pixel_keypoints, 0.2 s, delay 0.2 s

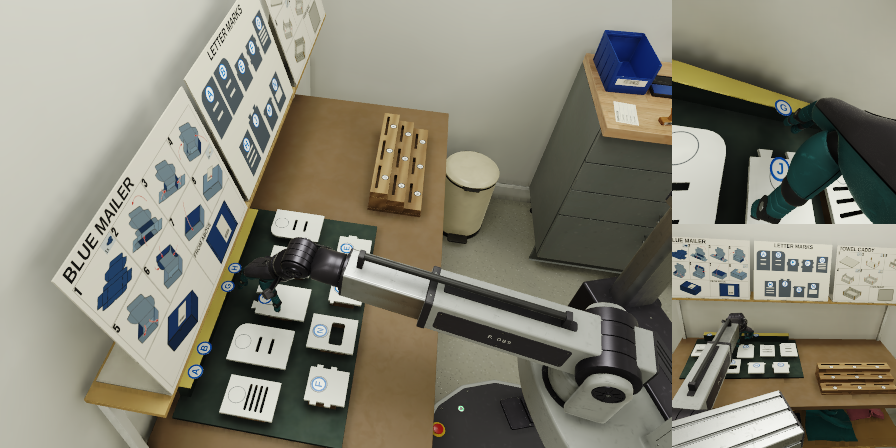R -188 175 1268, -7 73 68, -80 -45 40, 93, tips 15 -10 122, 24 104 119, 6 105 123, -9 31 78, -18 32 71. Base. Camera 1139, 3 -67 -75

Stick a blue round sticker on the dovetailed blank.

R424551504449605519406588497t500500500i500499500m500500500r500500500l501500500 B500500500
